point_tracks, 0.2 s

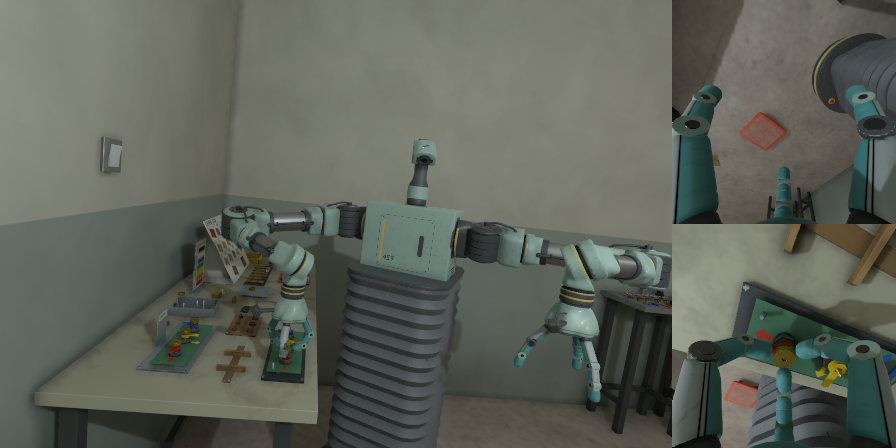R -128 330 960, -12 99 11, 8 -10 99, 30, tips 0 -23 132, 20 11 132, -20 12 133. L 474 310 781, -12 99 11, -92 -15 36, 142, tips 0 82 147, 71 -41 147, -71 -41 147. Base. Camera 488, 11 -99 -11
0: (289.9, 306.2, 0.947)
1: (283.1, 355.4, 0.935)
2: (287.2, 346.7, 0.985)
3: (0.000, -0.023, 0.132)
4: (0.020, 0.011, 0.132)
5: (-0.020, 0.012, 0.133)
10: (571.6, 316.0, 0.768)
11: (518.5, 360.1, 0.810)
12: (606.7, 382.6, 0.752)
13: (0.000, 0.082, 0.147)
14: (0.071, -0.041, 0.147)
15: (-0.071, -0.041, 0.147)
base: (0.000, 0.000, 0.000)

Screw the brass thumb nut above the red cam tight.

0: (290.2, 306.1, 0.947)
1: (288.9, 355.4, 0.938)
2: (282.0, 346.6, 0.982)
10: (571.5, 316.0, 0.768)
11: (518.5, 360.1, 0.810)
12: (606.7, 382.6, 0.752)
